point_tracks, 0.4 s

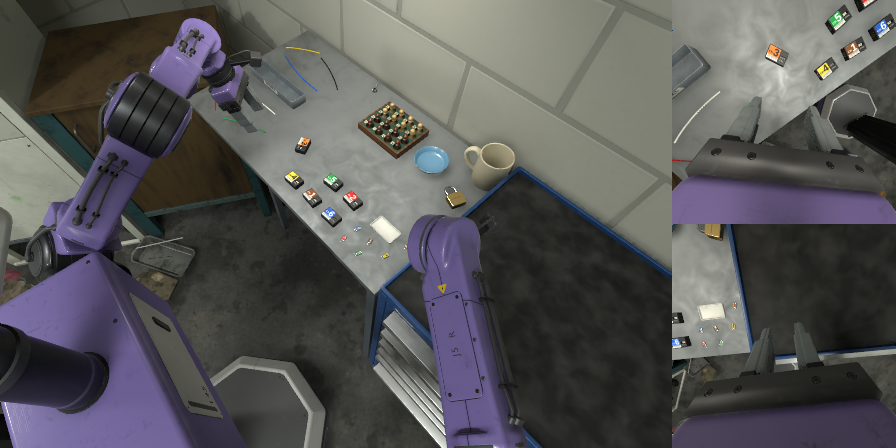R 198 89 684, 29 29 91, 69 59 -41, 30. L -200 -263 946, 38 48 79, -10 87 -48, 61. Camera 824, -5 -49 -87
0: (445.0, 259.3, 0.575)
1: (435.7, 264.1, 0.694)
2: (458.8, 282.4, 0.674)
10: (223.0, 77.5, 0.851)
11: (249.7, 128.0, 0.926)
12: (256.3, 103.5, 0.965)

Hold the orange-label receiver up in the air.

0: (423.6, 202.7, 0.672)
1: (414.0, 223.2, 0.789)
2: (427.4, 239.6, 0.769)
10: (263.0, 80.4, 0.877)
11: (273.2, 130.6, 0.961)
12: (283.6, 108.2, 0.996)
